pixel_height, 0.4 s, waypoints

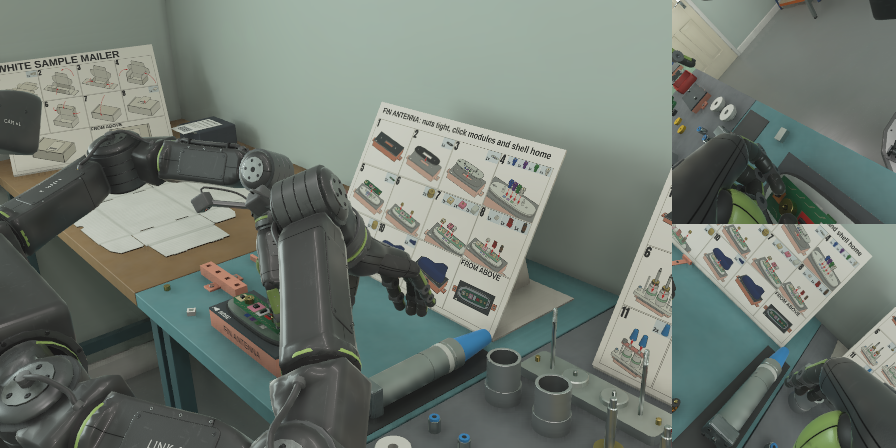R 16 489 825, 0 100 1, 69 -1 73, 96, tips 15 -12 123, 21 106 124, 4 106 125, -13 107 122, -28 104 102. L -121 588 1011, -2 100 2, -23 -3 97, 10, tips 17 -29 107, 18 -63 108, 6 -44 66, -10 -41 59, -22 -40 53. Base. Camera 641, -2 40 92, 100 6 0

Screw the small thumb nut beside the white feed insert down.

R372322152t500500500 L277319054500415498499t500500500i500500500m500500505r500501506l500500503 B500500500
